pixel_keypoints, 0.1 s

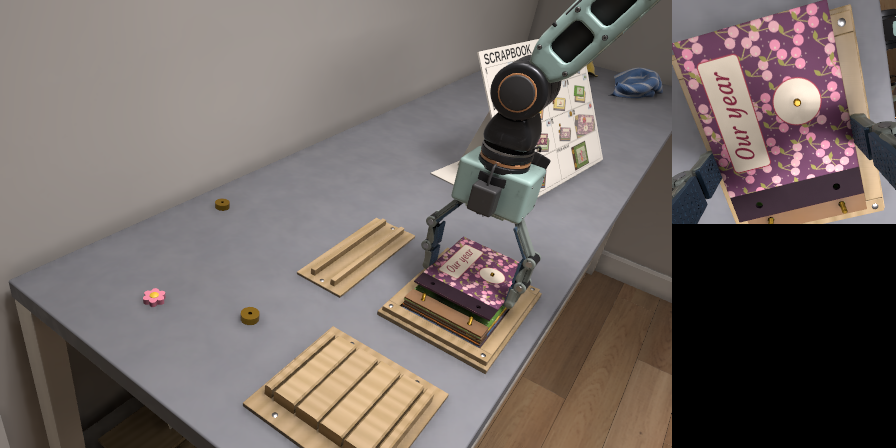R 190 77 816, -11 85 52, 80 39 -45, 114. Camera 519, 11 -84 -53

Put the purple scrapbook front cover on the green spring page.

R655466493595547492675604497
